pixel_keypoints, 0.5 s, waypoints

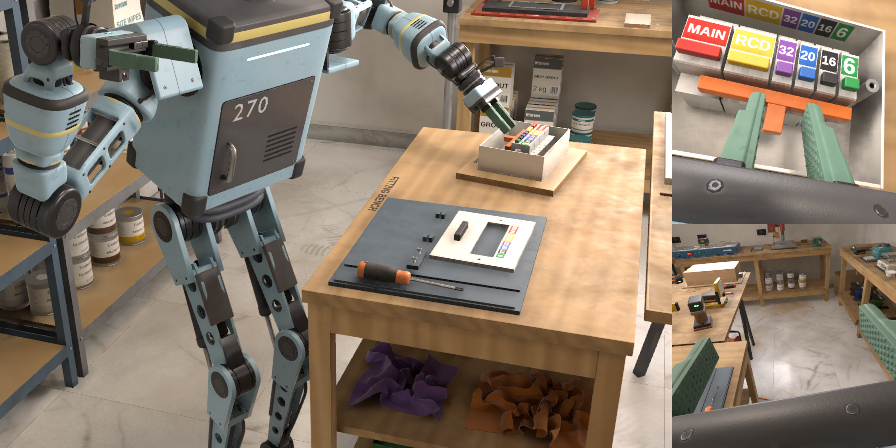R -247 -246 1336, 94 20 -28, -32 27 -91, 110. L 421 -241 2197, 64 77 -3, -48 37 -79, 30. Base. Camera 1678, -1 -90 -43

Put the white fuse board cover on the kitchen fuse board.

R266237500 L646303453676365449685353456 B500500500
